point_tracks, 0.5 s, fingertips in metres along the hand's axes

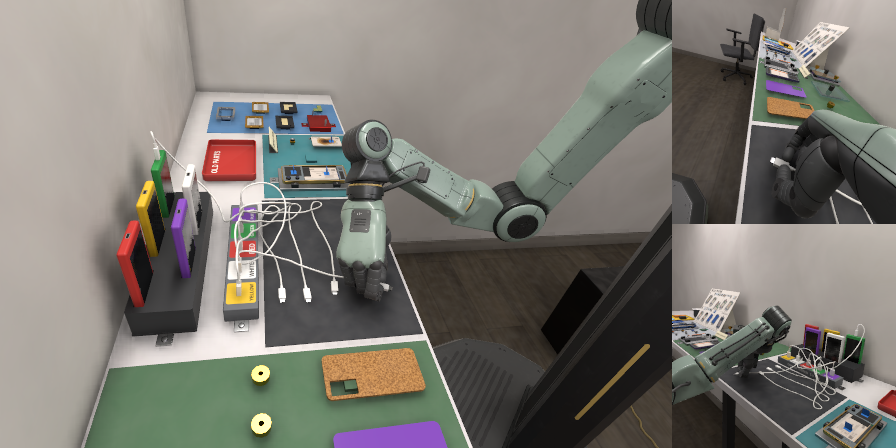R 78 118 710, 18 81 56, -29 59 -75, 0, tips 22 42 128, 24 69 130, 8 52 82, -13 49 73. Base. Camera 532, 9 -79 -61
0: (368.8, 235.5, 0.643)
1: (378.6, 283.6, 0.718)
2: (376.3, 291.4, 0.703)
3 thumb: (0.022, 0.042, 0.128)
4 index: (0.024, 0.069, 0.130)
5 middle: (0.008, 0.052, 0.082)
6 ring: (-0.013, 0.049, 0.073)
base: (0.000, 0.000, 0.000)

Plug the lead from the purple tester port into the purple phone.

0: (369.1, 232.4, 0.639)
1: (379.1, 281.1, 0.714)
2: (376.8, 288.9, 0.699)
3 thumb: (0.023, 0.043, 0.128)
4 index: (0.024, 0.067, 0.130)
5 middle: (0.008, 0.052, 0.080)
6 ring: (-0.013, 0.050, 0.071)
